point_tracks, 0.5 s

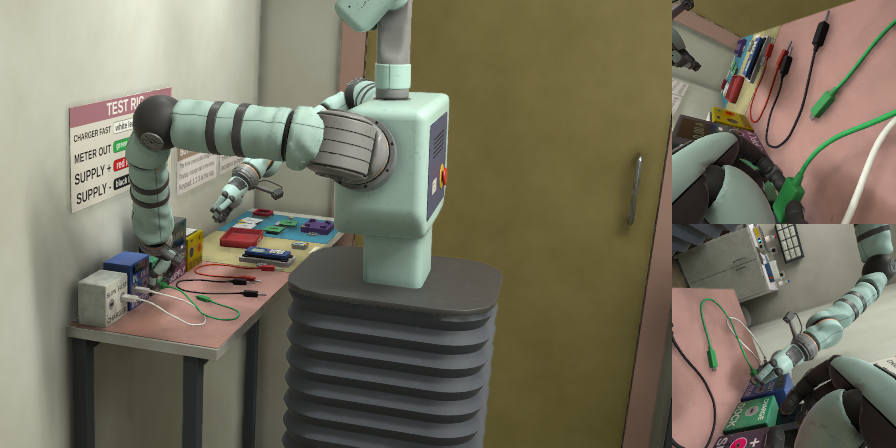R -269 -3 2003, -53 85 4, -15 -6 -99, 7, tips 15 26 91, 15 54 92, 5 37 62. L -369 131 1851, -35 88 33, -33 21 -92, 7, tips 17 -25 90, 15 -51 92, 6 -38 52. Base. Camera 651, 6 -97 -25
0: (243.3, 176.1, 1.998)
1: (216.7, 221.9, 2.016)
2: (213.3, 221.2, 1.989)
3: (0.015, 0.026, 0.091)
4: (0.015, 0.054, 0.092)
5: (0.005, 0.037, 0.062)
10: (173.8, 235.5, 1.812)
11: (153.6, 287.9, 1.839)
12: (160.1, 284.3, 1.864)
13: (0.017, -0.025, 0.090)
14: (0.015, -0.051, 0.092)
15: (0.006, -0.038, 0.052)
base: (0.000, 0.000, 0.000)

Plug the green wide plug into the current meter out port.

5: (0.005, 0.036, 0.062)
10: (169.8, 234.3, 1.815)
11: (151.7, 286.9, 1.844)
12: (156.8, 284.3, 1.862)
13: (0.016, -0.031, 0.087)
14: (0.016, -0.046, 0.089)
15: (0.006, -0.038, 0.053)
